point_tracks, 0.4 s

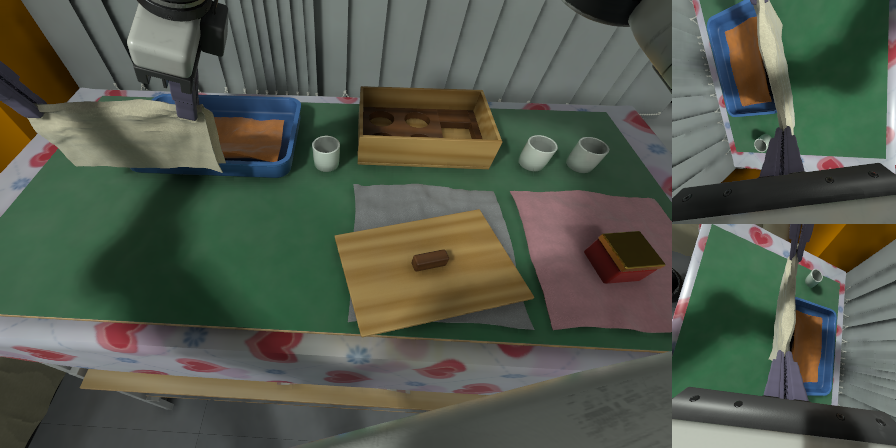R -196 -155 439, -33 28 90, 5 -95 31, 2. L -413 -160 445, 3 32 95, -5 95 -32, 3. Base. Head -12 53. Camera 458, 0 -60 -80
0: (177.5, 33.6, 0.330)
1: (185.3, 112.8, 0.435)
2: (188.5, 98.7, 0.442)
10: (-79.7, 25.0, 0.332)
11: (25.4, 111.1, 0.442)
12: (31.2, 97.1, 0.449)
base: (0.000, 0.000, 0.000)
head: (-0.217, 0.930)

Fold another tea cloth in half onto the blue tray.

0: (202.3, 23.8, 0.356)
1: (205.9, 94.6, 0.465)
2: (207.8, 82.1, 0.469)
10: (-34.3, 17.5, 0.358)
11: (56.7, 94.5, 0.472)
12: (60.7, 80.0, 0.477)
